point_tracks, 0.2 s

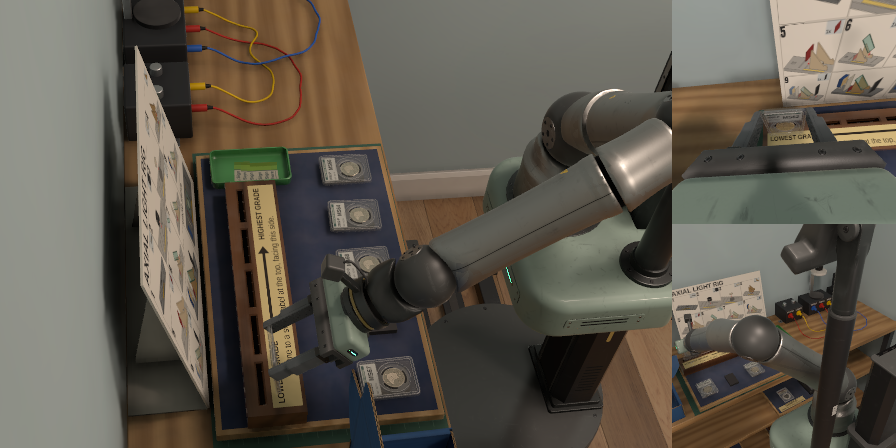R -76 161 1285, -83 43 34, -14 -77 63, 62. Camera 2043, 7 -64 -76
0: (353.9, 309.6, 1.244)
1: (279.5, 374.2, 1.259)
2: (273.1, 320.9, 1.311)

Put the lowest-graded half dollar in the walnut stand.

0: (349.6, 318.0, 1.257)
1: (270.6, 374.9, 1.267)
2: (265.2, 328.2, 1.312)
